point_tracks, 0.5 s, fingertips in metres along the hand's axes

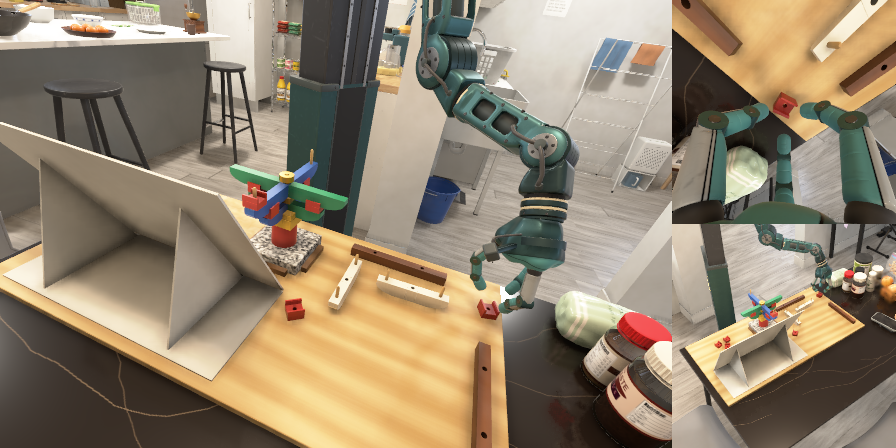R 286 119 576, -12 79 60, 8 -60 80, 43, tips 0 -30 152, 26 15 152, -26 15 153. Base. Camera 444, 12 -84 -54
0: (531.7, 238.5, 0.504)
1: (505.2, 305.5, 0.551)
2: (493.5, 277.8, 0.602)
3 thumb: (0.000, -0.030, 0.152)
4 index: (0.026, 0.015, 0.152)
5 middle: (-0.026, 0.015, 0.153)
base: (0.000, 0.000, 0.000)

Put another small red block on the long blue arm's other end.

0: (526.8, 244.7, 0.512)
1: (501.0, 310.2, 0.559)
2: (490.0, 282.5, 0.610)
3 thumb: (0.000, -0.029, 0.152)
